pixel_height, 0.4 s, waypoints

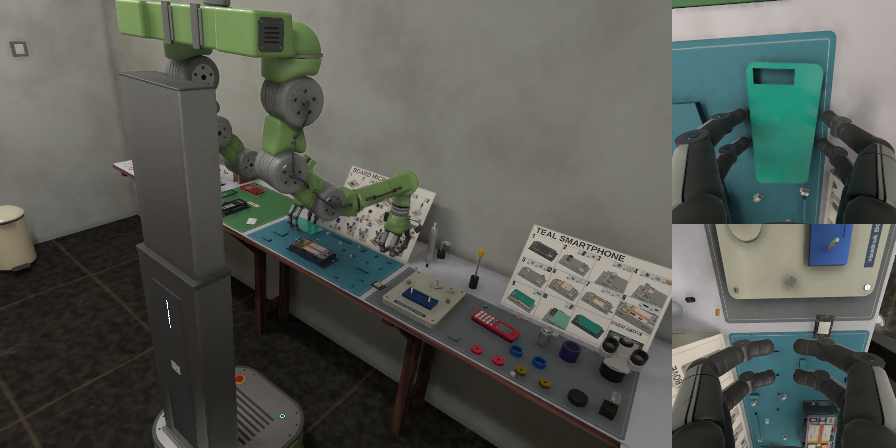R 246 707 1227, -1 100 0, -64 0 -77, 18, tips 19 -17 131, 18 17 131, -18 17 130, -18 -17 131. L -83 790 1576, 0 100 0, 71 0 71, 83, tips 19 50 147, 18 -49 147, -18 -49 146, -18 49 147. Base. Camera 807, 3 45 89, 100 -7 0

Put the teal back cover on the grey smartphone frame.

R392251100500500500501t500500500i500500500m500500500r500500501 L302222014501501501492t500493500i500506500m500506500r500494500 B500500500
